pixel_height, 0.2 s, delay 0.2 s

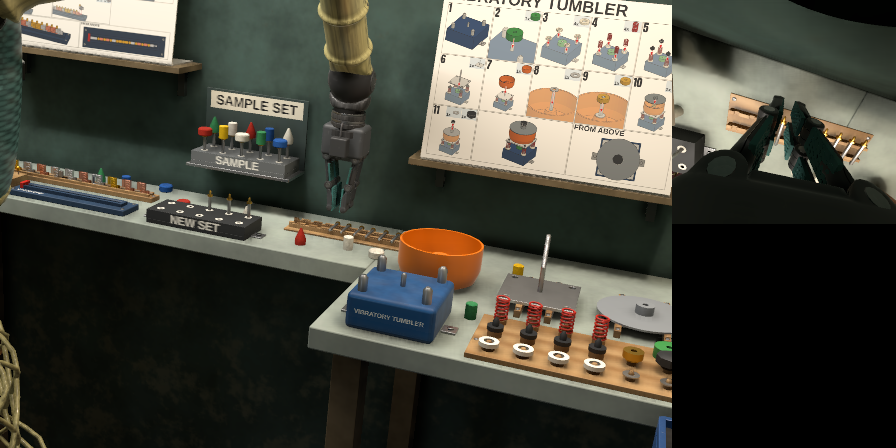R 46 463 1633, -1 100 3, 95 2 -32, 13. Camera 520, 2 30 95, 100 -8 0

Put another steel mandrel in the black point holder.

R342204047497501500500
